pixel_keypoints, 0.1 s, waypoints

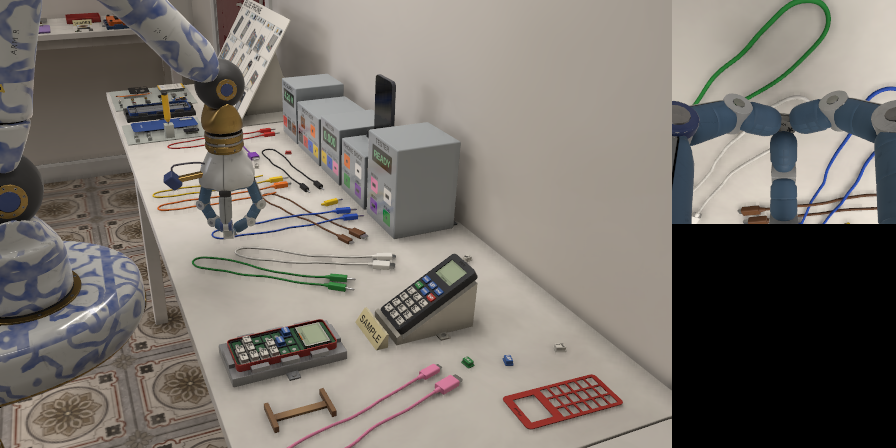R -174 14 1121, 0 89 46, -4 -46 89, 8, tips 0 -11 132, 12 6 133, -11 6 133. Base. Camera 567, 0 -89 -45

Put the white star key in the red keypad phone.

R393424473398530477398521471t500509494i487493490m512494491
